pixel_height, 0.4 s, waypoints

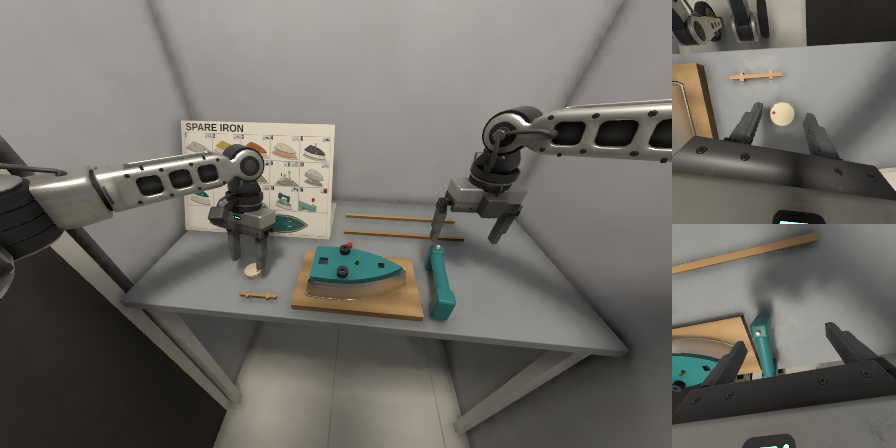R 265 304 351, 0 100 0, 100 0 -6, 110. L -195 366 345, -10 96 -26, -92 0 39, 58. Base. Camera 417, 0 61 79, 100 0 0

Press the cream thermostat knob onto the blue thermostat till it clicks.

R463235113500499500500 L248259048500500500500 B500500500
